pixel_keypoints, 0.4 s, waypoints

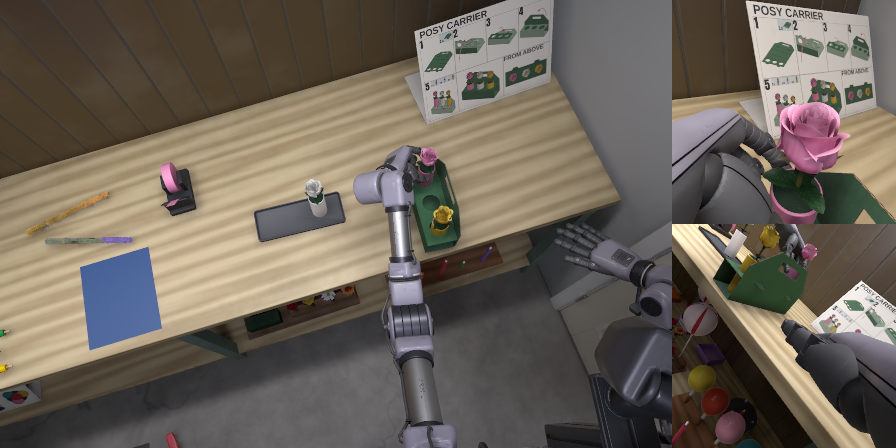R 623 102 1288, -11 16 98, -71 -70 3, 28, tips 56 104 74, 30 140 101, 5 153 102, -20 144 98, -44 120 89. L 230 -144 1338, 72 21 66, 6 93 -36, 23, tips 15 -20 124, 23 -71 126, 5 -45 63, -12 -43 56, -28 -40 51. Base. Camera 2144, -8 -34 -94

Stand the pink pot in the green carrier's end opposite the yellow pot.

R776551500751567500739550500t500500500i500503496m500500500r500500500l499502497 L557405523586432524584418520t502485497i499514497m500500500r500501500l500500500 B500500500
